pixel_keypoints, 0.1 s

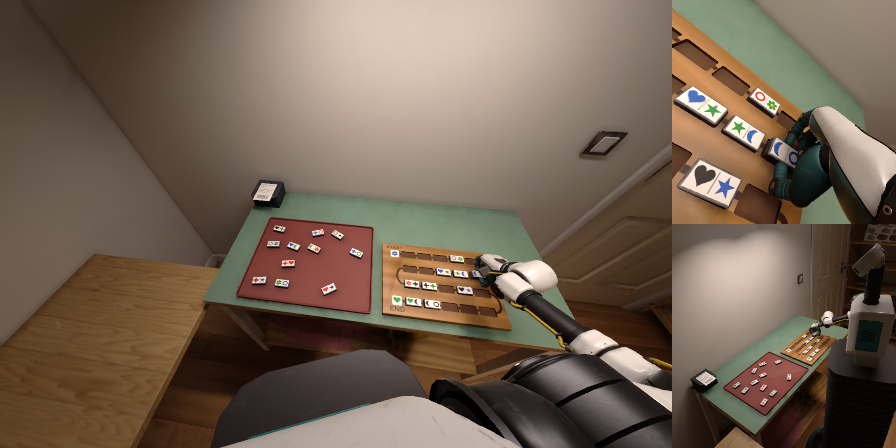R 501 183 787, 0 66 76, 12 -75 65, 13, tips 17 27 106, 17 66 108, 6 45 62, -10 42 56, -22 41 51. Base. Camera 744, 0 -66 -75

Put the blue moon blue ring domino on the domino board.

R657551509640582513638574502t501504498i501493497m500499501r500500501l501499501 B500500500
